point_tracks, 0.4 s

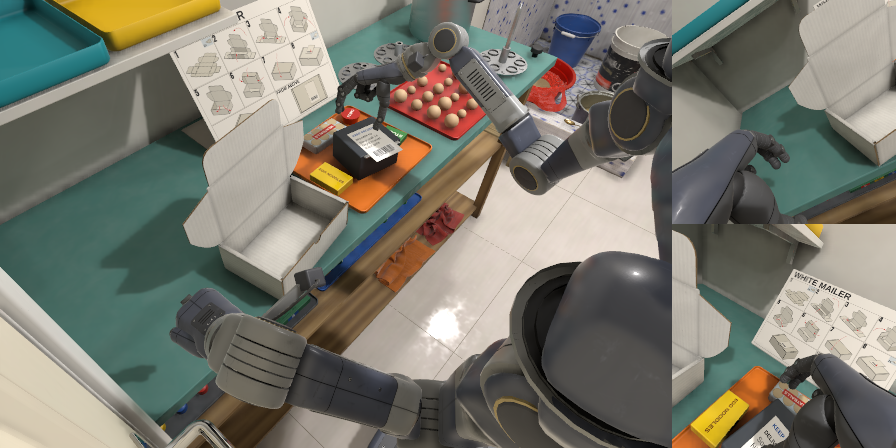R 51 -240 965, -31 77 56, -87 -46 16, 75, tips 14 2 124, 23 92 126, 6 92 125, -10 40 66, -21 39 60. L -155 151 619, -4 48 87, 78 56 -28, 62, tips 15 -8 124, 24 -85 125, 7 -85 125, -10 -41 66, -21 -39 59. Base. Camera 1544, 2 -65 -76
0: (377.4, 61.8, 0.898)
1: (376.9, 123.9, 0.957)
2: (339.0, 105.7, 0.973)
3: (0.014, 0.002, 0.124)
4: (0.023, 0.092, 0.126)
5: (0.006, 0.092, 0.125)
6: (-0.010, 0.040, 0.066)
7: (-0.021, 0.039, 0.060)
10: (207.7, 301.9, 0.514)
11: (246.8, 347.9, 0.607)
12: (205.6, 311.2, 0.630)
13: (0.015, -0.008, 0.124)
14: (0.024, -0.085, 0.125)
15: (0.007, -0.085, 0.125)
16: (-0.010, -0.041, 0.066)
17: (-0.021, -0.039, 0.059)
base: (0.000, 0.000, 0.000)

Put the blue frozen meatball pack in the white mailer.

0: (379.3, 52.1, 0.919)
1: (371.8, 114.0, 0.970)
2: (340.7, 92.0, 1.001)
3: (0.015, 0.002, 0.125)
7: (-0.022, 0.039, 0.059)
10: (207.0, 303.0, 0.512)
11: (246.8, 348.5, 0.606)
12: (205.1, 312.4, 0.629)
13: (0.015, -0.008, 0.125)
16: (-0.010, -0.040, 0.065)
